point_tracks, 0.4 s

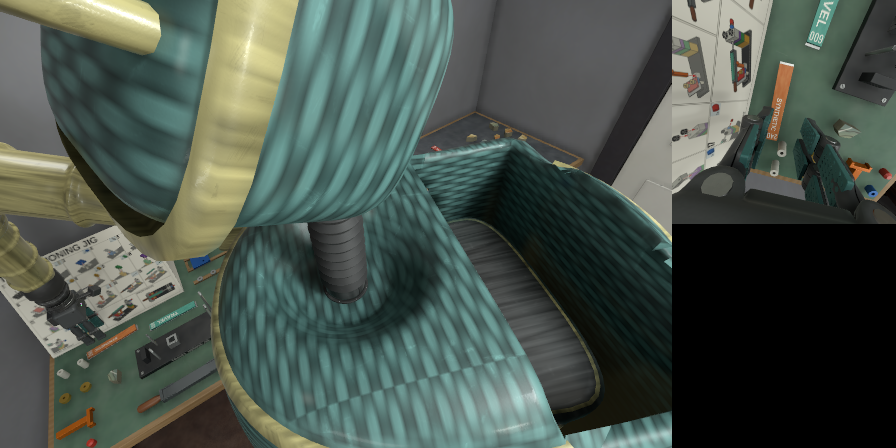R -723 318 1007, 5 72 69, 54 56 -63, 38. Base. Camera 954, -11 -70 -71
0: (67.9, 307.6, 0.924)
1: (91.1, 322.5, 1.025)
2: (92.8, 337.4, 0.989)
base: (0.000, 0.000, 0.000)

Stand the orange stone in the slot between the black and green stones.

0: (68.1, 311.8, 0.948)
1: (93.7, 324.3, 1.052)
2: (97.2, 338.0, 1.017)
